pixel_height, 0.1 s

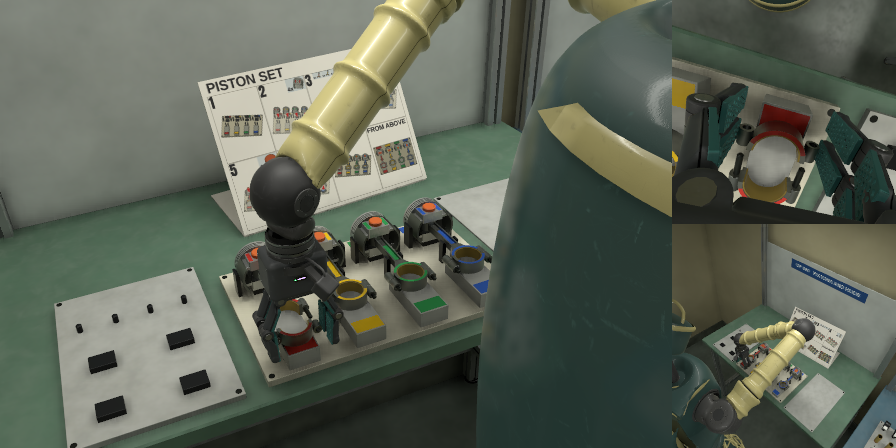R -83 627 723, 0 100 0, -92 0 -38, 74. Base. Camera 675, -3 52 85, 100 5 0

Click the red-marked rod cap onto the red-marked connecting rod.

R297332049500500500490 B500500500
